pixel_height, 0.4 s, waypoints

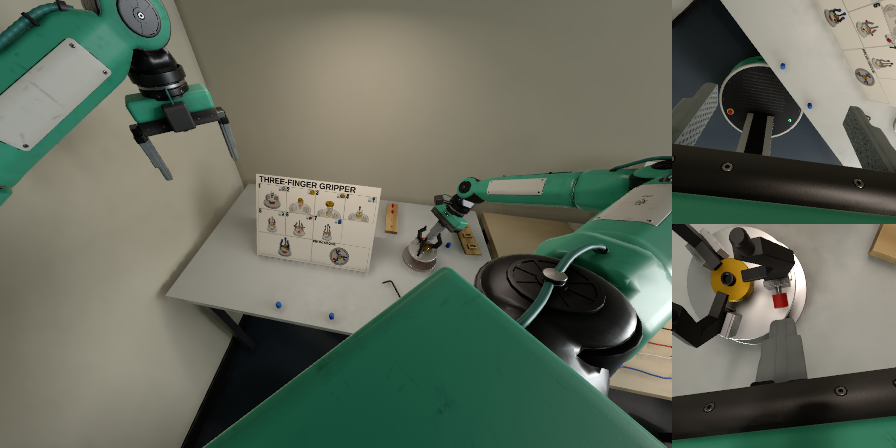R 345 630 523, -41 90 -15, -32 1 95, 0. L -258 234 379, 0 100 0, 82 0 57, 110. Base. Camera 703, 0 73 68, 100 0 0

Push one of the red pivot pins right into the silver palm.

R428236074 L200161469500500500500 B500500500
